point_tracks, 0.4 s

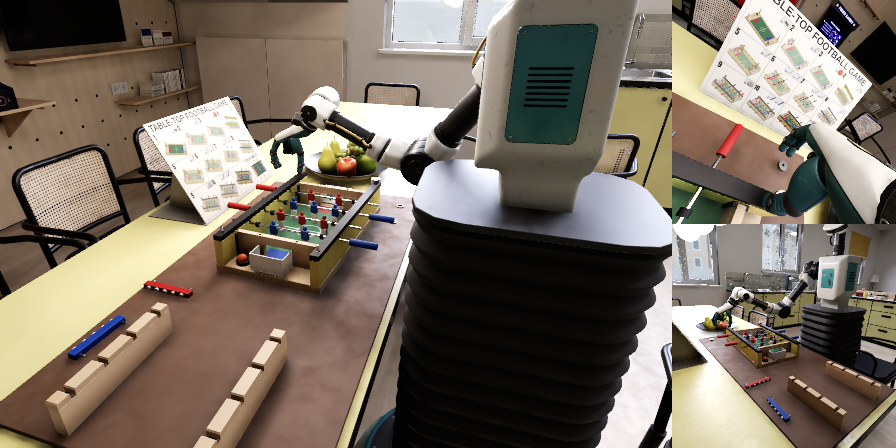R -141 -169 1271, -5 88 47, -88 -26 40, 62, tips 17 5 124, 24 82 126, 7 82 125, -10 40 66, -21 40 59. Base. Camera 1286, 0 -90 -45
0: (286.6, 124.4, 1.215)
1: (298.7, 168.0, 1.255)
2: (275.3, 162.3, 1.287)
3: (0.017, 0.005, 0.124)
4: (0.024, 0.082, 0.126)
5: (0.007, 0.082, 0.125)
6: (-0.010, 0.040, 0.066)
7: (-0.021, 0.040, 0.059)
base: (0.000, 0.000, 0.000)

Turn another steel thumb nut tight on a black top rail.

0: (285.7, 122.8, 1.235)
1: (295.9, 165.3, 1.277)
2: (276.2, 160.6, 1.305)
3: (0.014, 0.016, 0.124)
